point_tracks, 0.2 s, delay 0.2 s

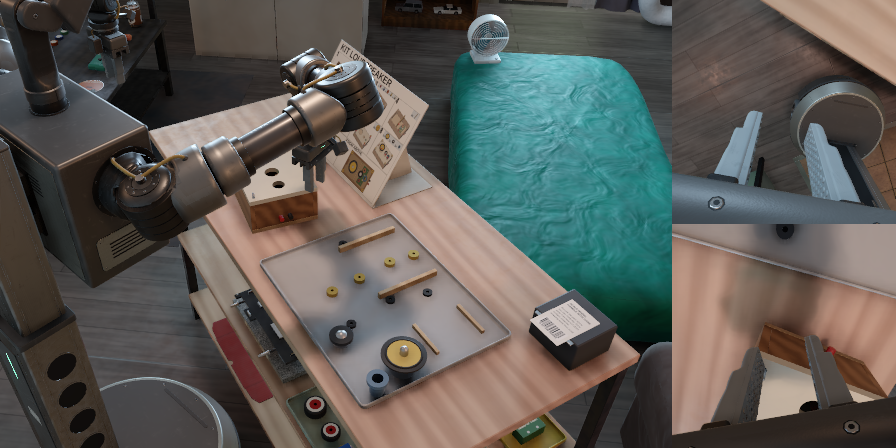R -49 -98 1609, -1 77 64, -53 54 -65, 35. L -561 -377 1762, -1 77 64, 72 45 -53, 36. Base. Camera 1892, 1 -77 -64
0: (313.0, 136.9, 1.531)
1: (320.3, 174.7, 1.626)
2: (307.1, 186.6, 1.591)
10: (104.5, 29.9, 1.686)
11: (120.3, 78.3, 1.747)
12: (108.2, 70.9, 1.777)
base: (0.000, 0.000, 0.000)

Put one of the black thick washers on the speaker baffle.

0: (337.4, 181.5, 1.537)
1: (346.6, 218.9, 1.626)
2: (327.1, 227.3, 1.602)
10: (104.7, 29.9, 1.686)
11: (120.5, 78.3, 1.747)
12: (108.3, 70.9, 1.777)
